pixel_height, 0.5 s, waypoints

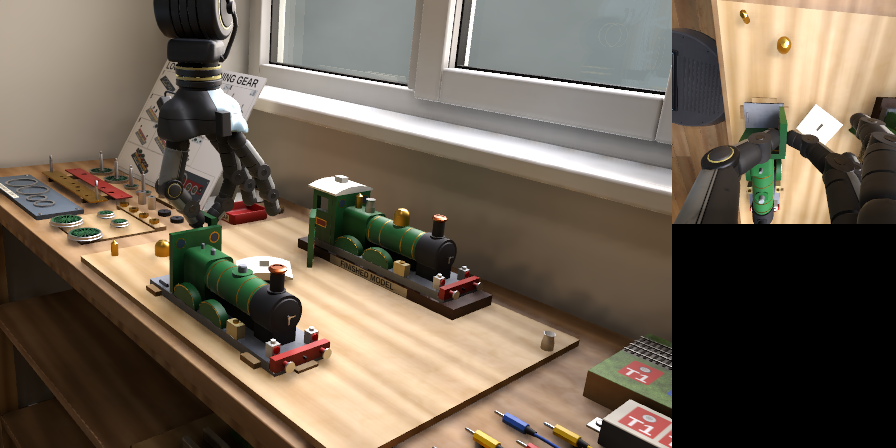R -167 278 892, 5 100 5, 75 -7 66, 3, tips 0 -16 175, 30 95 176, 0 11 177, -30 95 176. Camera 397, 2 30 95, 100 -7 0

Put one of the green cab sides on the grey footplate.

R206216112500500500497t500511496i500501500m500482492r500500500
